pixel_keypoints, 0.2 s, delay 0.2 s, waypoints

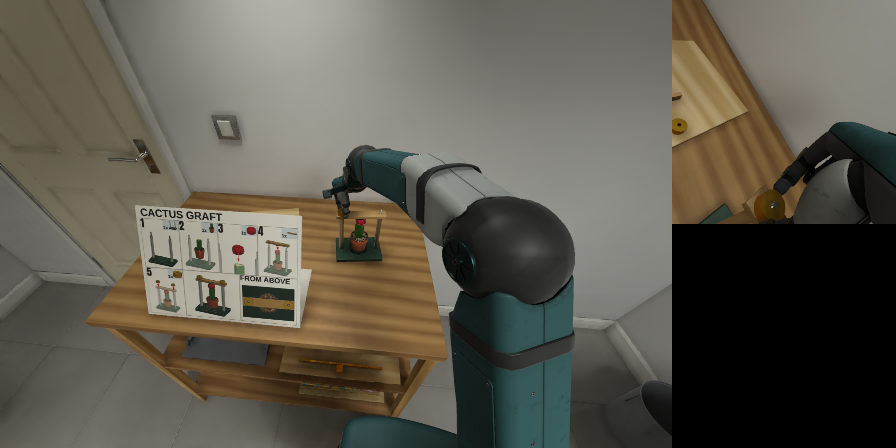R 19 -42 765, 4 74 67, -31 -63 71, 15, tips 14 26 125, 17 68 126, 7 45 62. Base. Head 14 43. Camera 674, 0 -73 -68

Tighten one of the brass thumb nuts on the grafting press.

R494435481510482500500473500t501496500i499503500m500498510 B500500500
